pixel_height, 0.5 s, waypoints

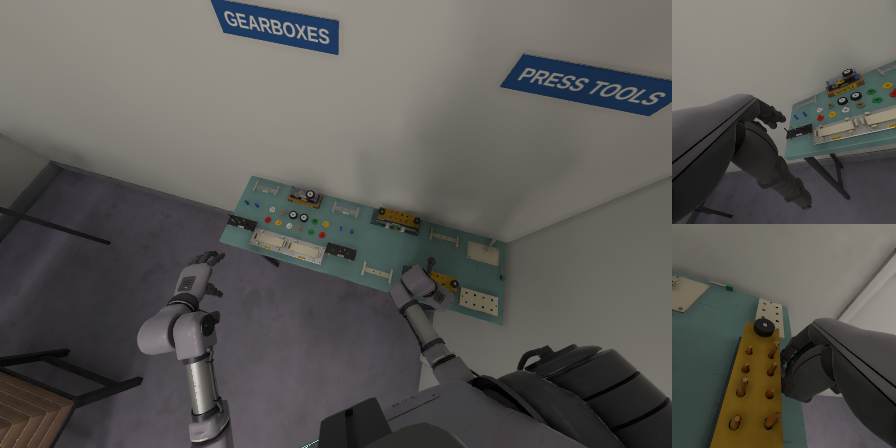R 380 895 74, 19 97 15, 80 -6 -59, 8, tips 13 35 124, 22 64 126, 5 53 122, -12 43 56, -28 40 51. L -354 701 107, 1 97 23, 10 23 -97, 96, tips 15 12 123, 26 -105 124, 5 -106 125, -16 -106 122, -40 -102 103. Base. Camera 933, 0 93 36, 100 0 0

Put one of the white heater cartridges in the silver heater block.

R436293042500500500512t502494501i500501499m500512504r500498509l500498508 L218274231 B500500500
